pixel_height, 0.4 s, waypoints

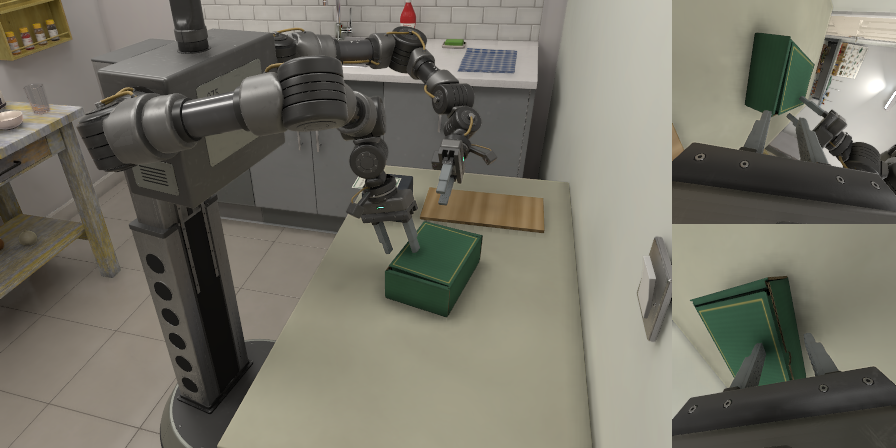R 105 655 936, 30 94 -17, -82 34 46, 55. L 215 616 1082, -34 46 -82, -22 -89 -41, 36. Base. Camera 734, -3 53 85, 100 5 0

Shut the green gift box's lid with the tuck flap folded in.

R400250069500500500499 L442193118 B500500500
